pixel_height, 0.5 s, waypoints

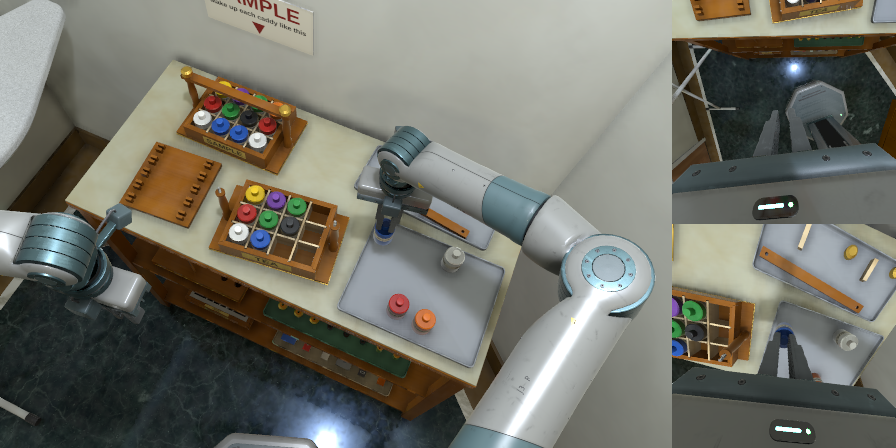R 134 972 464, 0 100 1, 97 0 -24, 15. L -301 839 238, 0 100 0, 96 0 -29, 17. Base. Camera 1087, 3 90 43, 100 -3 0

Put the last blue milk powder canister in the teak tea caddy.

R318238148499500500486 L127311247 B500500500
